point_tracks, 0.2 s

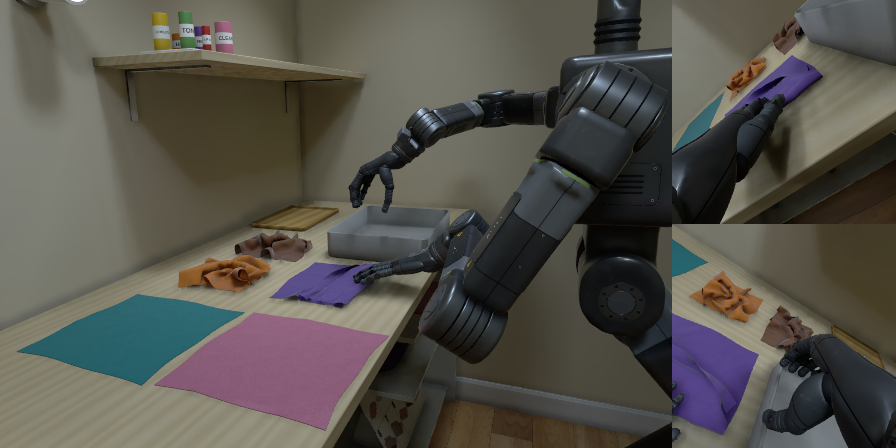R 83 -47 1191, -12 98 14, -90 -17 39, 60, tips 15 9 125, 21 84 126, 4 84 125, -12 85 121, -28 87 110. L 142 164 1066, -18 93 32, 89 29 -34, 30, tips 56 -104 74, 27 -143 97, 4 -155 99, -18 -145 97, -40 -123 85. Base. Camera 1191, -2 -97 -24
0: (375.9, 154.0, 1.173)
1: (384.9, 206.2, 1.175)
2: (354.3, 201.3, 1.206)
3: (0.015, 0.009, 0.125)
4: (0.021, 0.084, 0.126)
5: (0.004, 0.084, 0.125)
6: (-0.012, 0.085, 0.121)
7: (-0.028, 0.087, 0.110)
10: (413.6, 248.1, 1.027)
11: (411.6, 302.7, 1.058)
12: (389.9, 294.7, 1.075)
13: (0.056, -0.104, 0.074)
14: (0.027, -0.143, 0.097)
15: (0.004, -0.155, 0.099)
16: (-0.018, -0.145, 0.097)
17: (-0.040, -0.123, 0.085)
base: (0.000, 0.000, 0.000)

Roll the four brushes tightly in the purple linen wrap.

0: (375.7, 154.1, 1.174)
1: (384.7, 206.3, 1.175)
2: (354.2, 201.3, 1.206)
10: (413.7, 248.8, 1.028)
11: (412.0, 303.3, 1.057)
12: (391.2, 295.9, 1.074)
13: (0.055, -0.104, 0.074)
15: (0.005, -0.150, 0.105)
17: (-0.040, -0.124, 0.084)
